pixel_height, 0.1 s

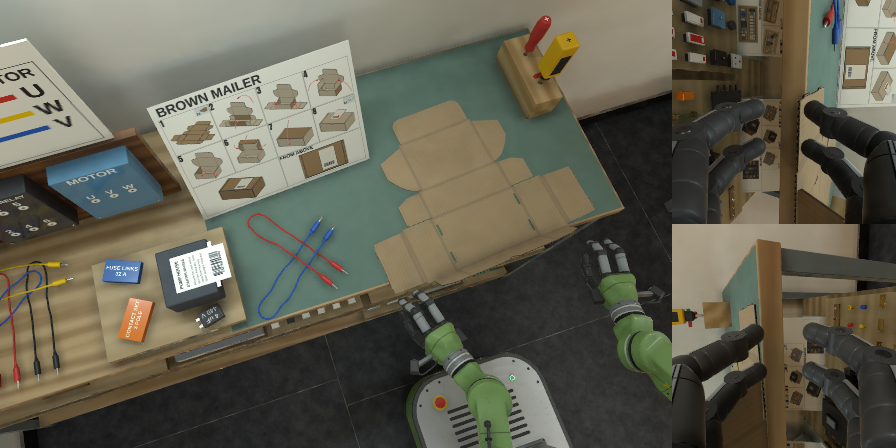R 596 1088 287, -2 41 91, 13 91 -41, 30, tips 18 -23 146, 18 23 147, -18 23 147, -18 -23 147. L 164 1091 163, -50 40 77, -13 -91 40, 30, tips 18 23 146, 18 -23 146, -18 -23 147, -18 23 147. Base. Camera 1092, 0 95 31, 100 0 0

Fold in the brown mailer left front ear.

R594249005501499500501t500499500i500500500m500500499r500500500 L407289003499493500499t500500500i500500500m500501500 B500500500
